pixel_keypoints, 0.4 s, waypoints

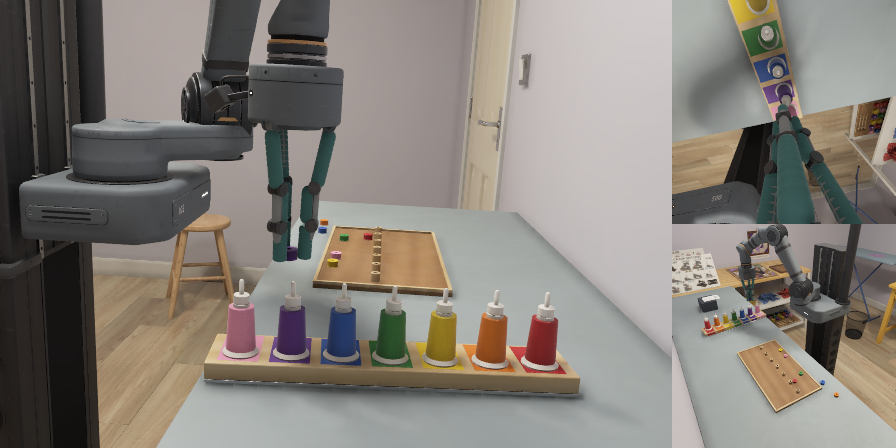R -53 26 712, -6 97 22, 46 22 -86, 18. Base. Camera 335, 5 -97 -22

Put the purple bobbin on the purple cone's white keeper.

R457391493447546488459557494 B500500500
